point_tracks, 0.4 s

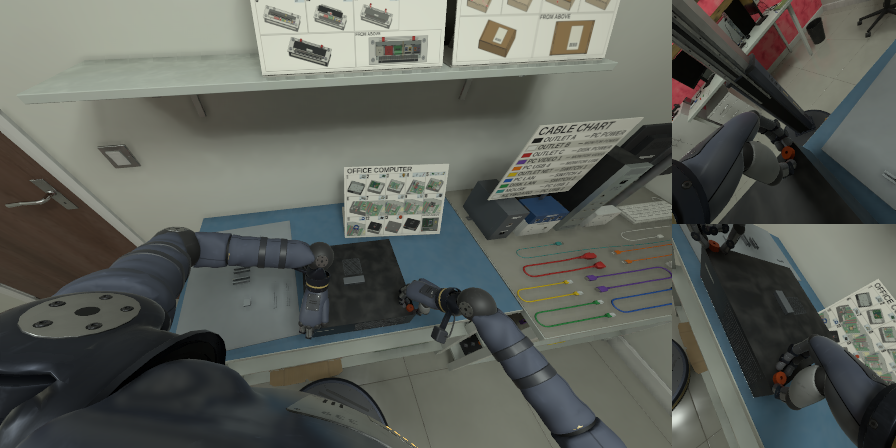R 225 252 680, 1 65 76, -67 -56 49, 19, tips 14 29 124, 23 64 125, 5 63 124, -10 42 56, -22 42 51. L -74 285 652, -1 65 76, 16 -75 64, 21, tips 15 -29 124, 24 -65 125, 6 -63 125, -10 -42 56, -22 -42 51. Base. Camera 788, 0 -65 -76
0: (420.3, 289.2, 0.588)
1: (414.8, 310.8, 0.670)
2: (404.0, 301.3, 0.689)
3: (0.014, 0.029, 0.124)
4: (0.023, 0.064, 0.125)
5: (0.005, 0.063, 0.124)
6: (-0.010, 0.042, 0.056)
7: (-0.022, 0.042, 0.051)
10: (305.8, 305.6, 0.561)
11: (311.2, 313.7, 0.665)
12: (308.0, 328.0, 0.639)
13: (0.015, -0.029, 0.124)
14: (0.024, -0.065, 0.125)
15: (0.006, -0.063, 0.125)
16: (-0.010, -0.042, 0.056)
17: (-0.022, -0.042, 0.051)
base: (0.000, 0.000, 0.000)

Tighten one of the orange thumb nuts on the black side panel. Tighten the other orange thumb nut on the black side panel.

0: (421.0, 289.1, 0.587)
1: (416.6, 306.5, 0.677)
2: (402.3, 305.1, 0.680)
3: (0.014, 0.028, 0.124)
4: (0.023, 0.065, 0.125)
5: (0.006, 0.065, 0.125)
6: (-0.010, 0.041, 0.063)
7: (-0.021, 0.039, 0.055)
10: (305.3, 305.6, 0.561)
11: (306.0, 314.5, 0.663)
12: (313.1, 327.5, 0.640)
14: (0.024, -0.066, 0.125)
15: (0.006, -0.066, 0.125)
16: (-0.010, -0.040, 0.064)
17: (-0.022, -0.040, 0.055)
